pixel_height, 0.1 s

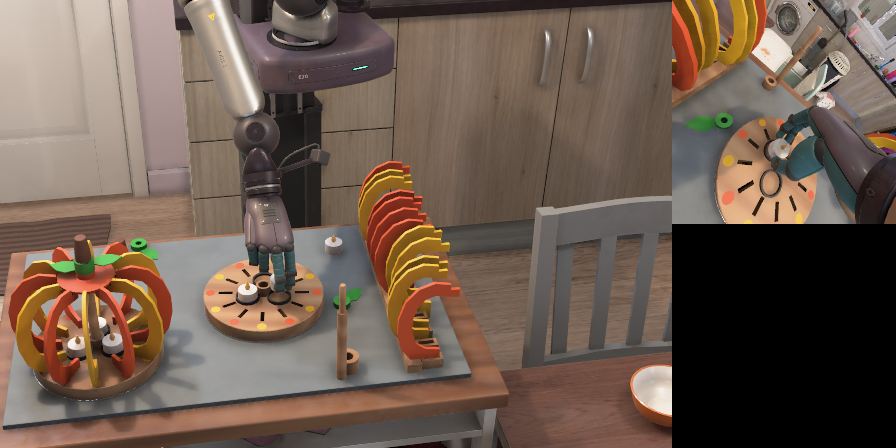R -83 1000 1338, 0 100 0, 22 0 -98, 29, tips 15 24 124, 24 68 126, 6 69 125, -10 43 55, -22 42 50. Base. Camera 1076, 1 56 83, 100 -1 0

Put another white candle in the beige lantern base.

R294254091500490500516t500492500i499510500m500508500r500498504l500499503
